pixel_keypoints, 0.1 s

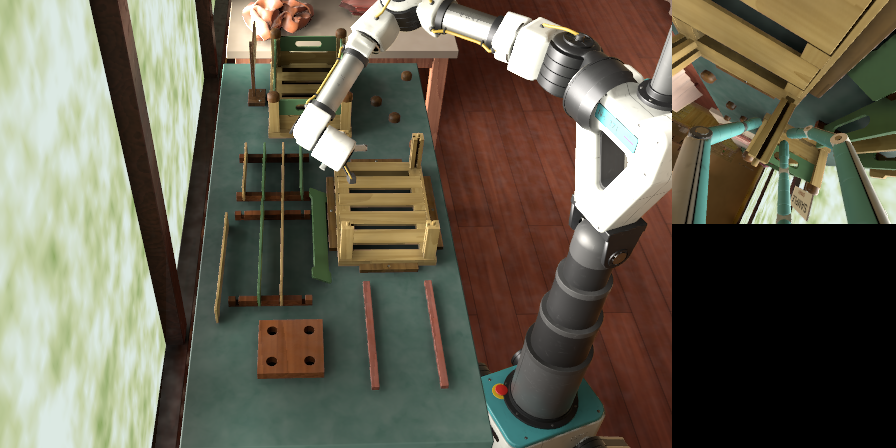R -4 -195 1951, 0 -12 99, -100 -1 -1, 32, tips 0 -45 201, 9 6 199, -10 6 200. Base. Camera 1328, 2 -71 -71

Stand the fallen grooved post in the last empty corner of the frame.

R499359493507374493488374493t500503499i500500500m500500500 B500500500
